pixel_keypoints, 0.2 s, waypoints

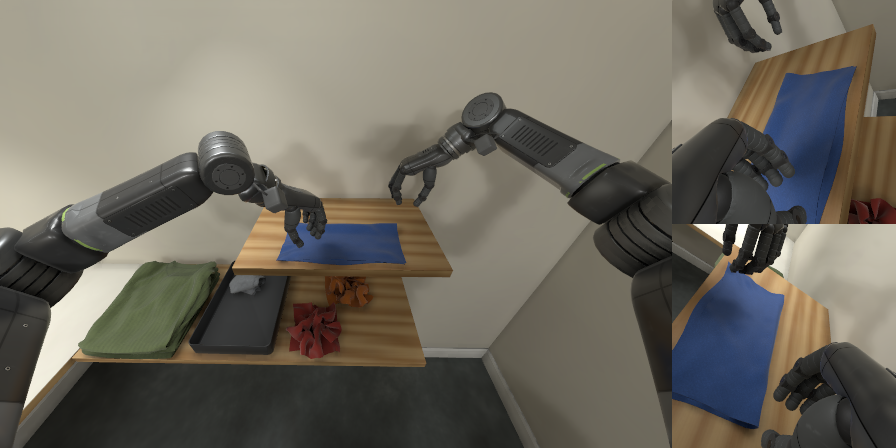R 180 -59 559, -5 81 59, -98 -16 15, 27, tips 15 26 125, 21 68 125, 4 68 126, -13 69 122, -27 71 110. L -60 29 484, 5 79 61, -76 42 -49, 27, tips 15 -26 125, 21 -68 126, 4 -68 126, -13 -69 122, -28 -71 109. Base. Head 0 35. Camera 707, 0 -81 -58

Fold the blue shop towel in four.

R580396511579468509557464510t500500500i500500500m500501499r500500500l500500500 L479443505473524504495510502t500501500i500500500m500500500r500500500l500500500 B500500500
